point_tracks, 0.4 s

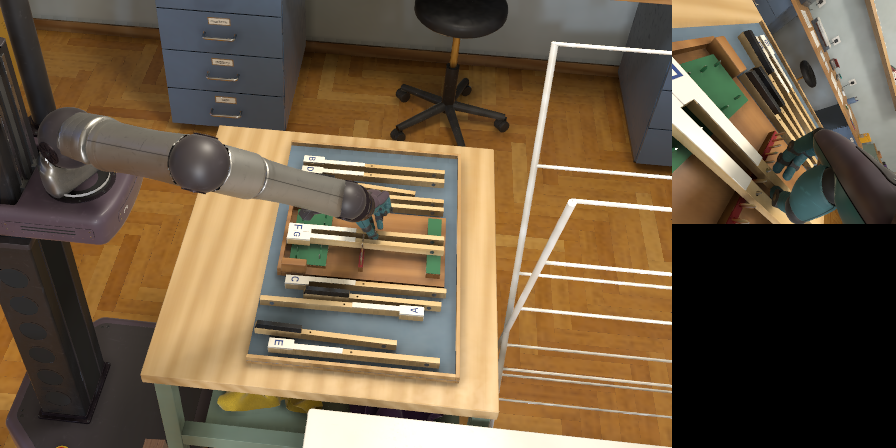R 85 13 1931, 34 67 66, 8 -72 69, 14, tips 16 33 123, 24 61 126, 6 61 125, -10 43 56, -22 41 51. Base. Camera 1456, 2 -70 -72
0: (356.4, 190.8, 1.851)
1: (373.7, 234.6, 1.919)
2: (374.5, 223.3, 1.943)
3: (0.016, 0.033, 0.123)
4: (0.024, 0.061, 0.126)
5: (0.006, 0.061, 0.125)
6: (-0.010, 0.043, 0.056)
7: (-0.022, 0.041, 0.051)
base: (0.000, 0.000, 0.000)

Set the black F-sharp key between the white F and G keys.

0: (348.7, 188.4, 1.805)
1: (365.5, 234.3, 1.873)
2: (366.7, 221.2, 1.899)
3: (0.015, 0.030, 0.124)
4: (0.024, 0.063, 0.126)
5: (0.006, 0.062, 0.125)
6: (-0.010, 0.041, 0.060)
7: (-0.022, 0.041, 0.054)
